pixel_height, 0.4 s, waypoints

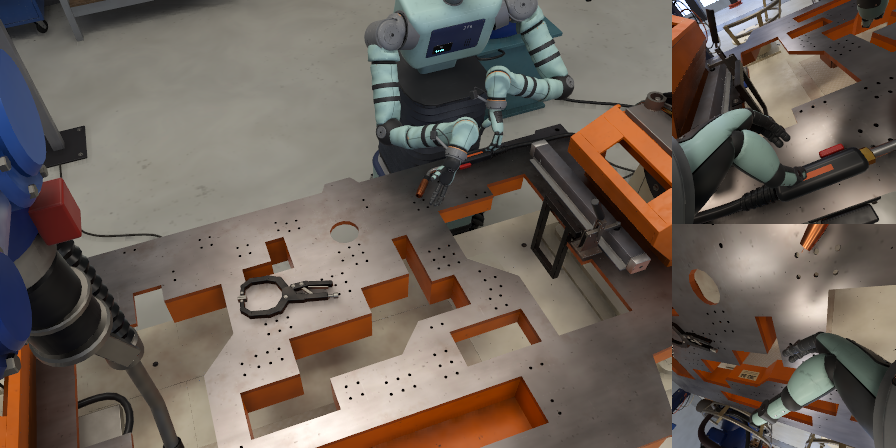R 204 1272 1244, -56 -3 -83, 6 100 -7, 80, tips 13 -7 104, 18 85 105, 3 86 105. L 401 1340 1521, -43 90 -2, -46 -20 87, 39, tips 13 -14 104, 18 -65 105, 3 -67 105. Base. Camera 1435, -5 75 66, 100 6 0

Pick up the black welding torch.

R448179138473533435499t500500500m500500500 L495138086502507510505t500503500i500498500m500498500 B500500500
